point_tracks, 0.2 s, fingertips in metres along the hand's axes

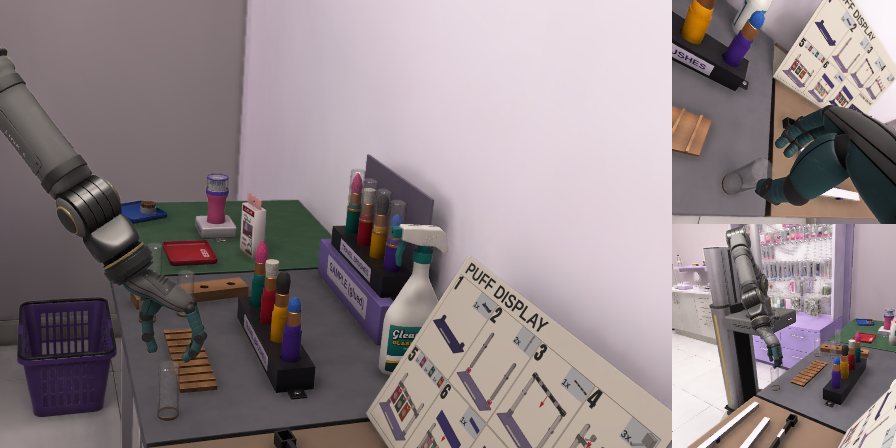R -220 165 1080, -8 94 32, 98 13 -12, 37, tips 13 15 104, 18 64 105, 3 64 105. Base. Camera 623, 9 -94 -32
0: (171.4, 263.1, 1.041)
1: (149.4, 343.5, 1.083)
2: (190.4, 349.7, 1.076)
3 thumb: (0.013, 0.015, 0.104)
4 index: (0.018, 0.064, 0.105)
5 middle: (0.003, 0.064, 0.105)
base: (0.000, 0.000, 0.000)

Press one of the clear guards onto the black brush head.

0: (171.2, 263.7, 1.041)
1: (149.0, 344.0, 1.083)
2: (190.3, 350.3, 1.076)
